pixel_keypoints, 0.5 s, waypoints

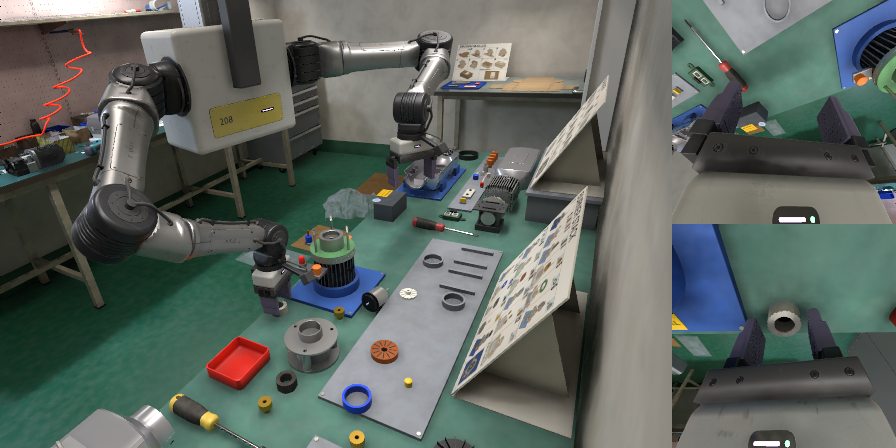R -139 182 1024, 8 89 45, -35 45 -82, 54. L 192 -121 1101, 8 89 45, -92 24 -31, 94. Base. Camera 637, -8 -89 -45

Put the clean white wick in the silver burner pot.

R434551503444609487438622519 L574359500554435500593421500 B500500500
